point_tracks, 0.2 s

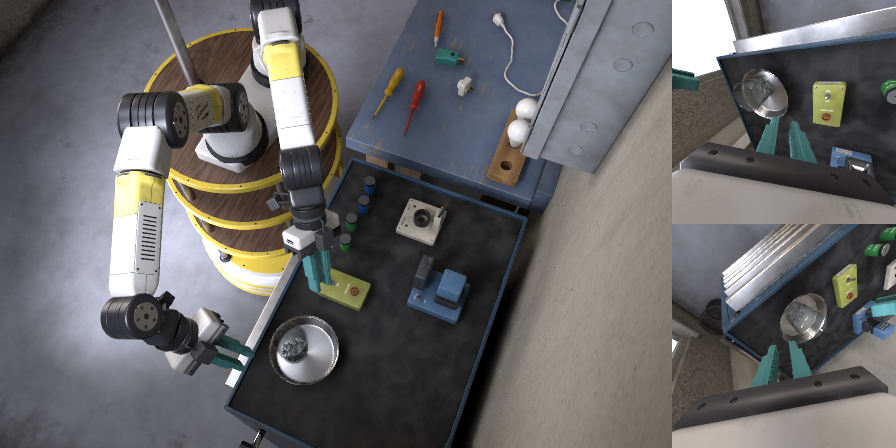R -183 259 1128, 57 42 71, 61 -79 -2, 20. L -33 118 1187, 11 84 53, 69 -45 57, 20. Camera 2225, -5 -45 -89
0: (195.2, 339.8, 1.042)
1: (234.5, 365.0, 1.128)
2: (247.2, 348.6, 1.127)
10: (311.1, 231.7, 1.124)
11: (325.9, 275.9, 1.199)
12: (312.1, 285.7, 1.176)

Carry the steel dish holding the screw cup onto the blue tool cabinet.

0: (195.6, 338.9, 1.042)
1: (234.8, 364.2, 1.128)
2: (247.5, 347.8, 1.127)
10: (311.6, 230.6, 1.125)
11: (326.3, 274.8, 1.200)
12: (312.5, 284.6, 1.177)
